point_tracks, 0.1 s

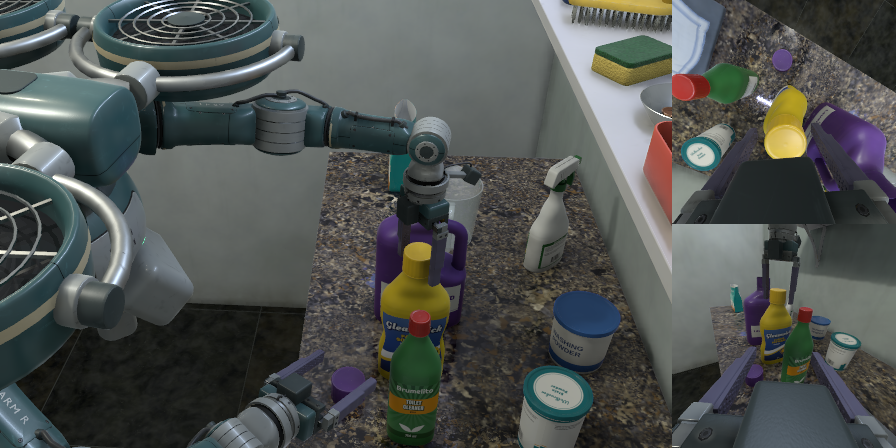R 9 211 1030, 57 -24 78, 80 35 -48, 80. L 136 64 1193, 0 81 58, -48 -51 71, 78. Camera 1007, 0 -81 -58
0: (288.3, 408.6, 0.936)
1: (313.3, 355.9, 1.054)
2: (370.1, 387.3, 1.005)
10: (422.9, 201.8, 1.122)
11: (401.1, 246.1, 1.228)
12: (434.8, 279.1, 1.158)

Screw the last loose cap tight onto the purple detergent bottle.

10: (415.0, 197.9, 1.111)
11: (392.3, 243.8, 1.215)
12: (426.8, 276.4, 1.145)
